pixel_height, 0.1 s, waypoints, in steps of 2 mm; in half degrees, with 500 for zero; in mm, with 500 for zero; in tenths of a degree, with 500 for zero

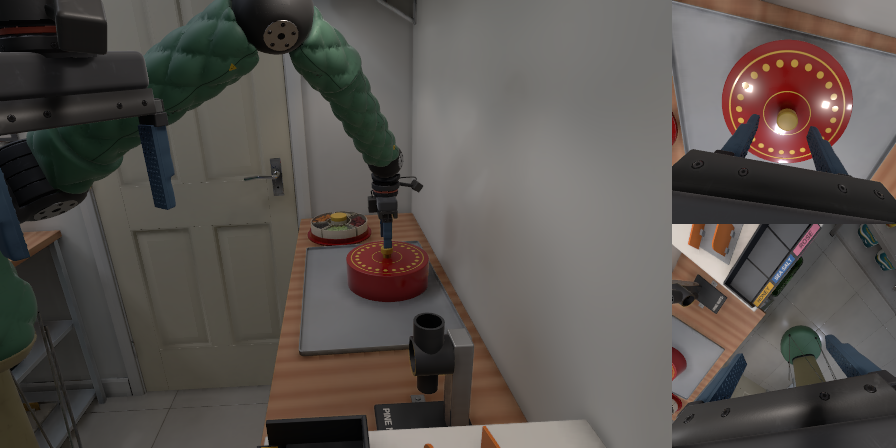R -197 105 324, 0 100 0, -56 0 -83, 110. L 108 441 1041, 0 100 0, 0 0 -100, 67. Base. Camera 1411, -2 35 93, 100 5 0

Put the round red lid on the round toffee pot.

R097213653500500500500 L386237485499499500500 B501499499
